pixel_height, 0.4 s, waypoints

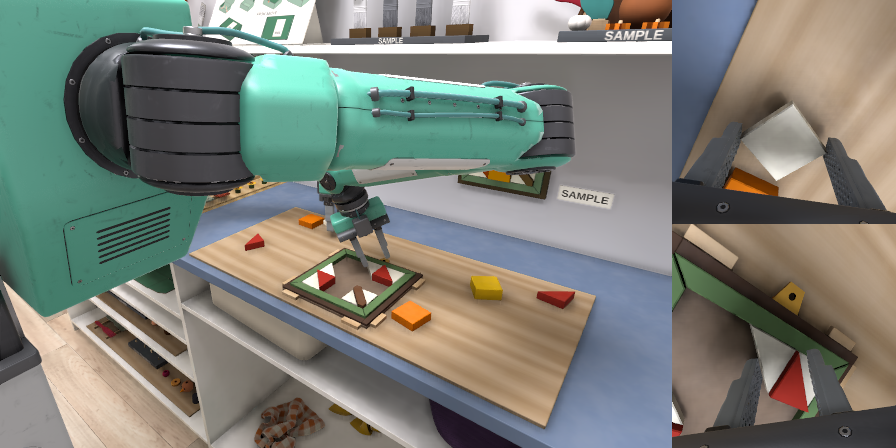R 75 431 791, 35 94 4, 93 -35 12, 40. L -10 444 1014, 0 100 0, -34 0 -94, 71. Base. Camera 484, -1 41 91, 100 2 0

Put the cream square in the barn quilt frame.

R383250068497491520500 L337214066500500500491 B500500500
